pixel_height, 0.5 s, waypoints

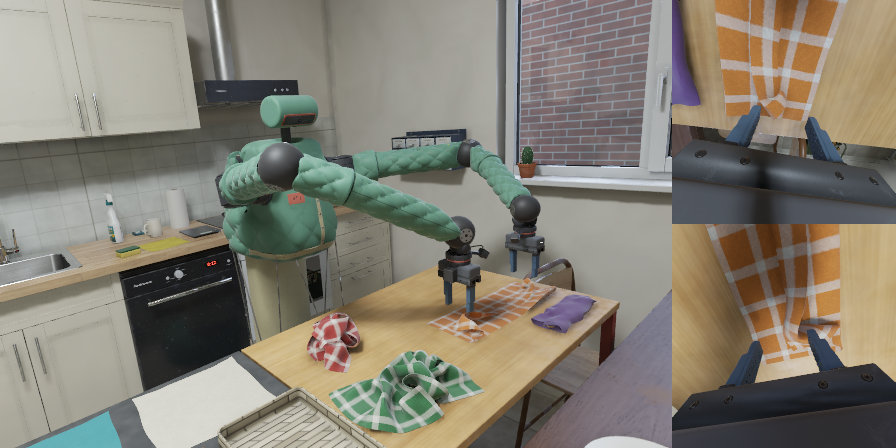R 304 517 1111, 0 100 0, 57 0 -82, 63. L 574 517 1321, 0 100 0, -57 0 82, 63. Base. Camera 707, -2 23 97, 100 8 0

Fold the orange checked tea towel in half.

R460297211500500500499 L526264211500500500500 B500500500
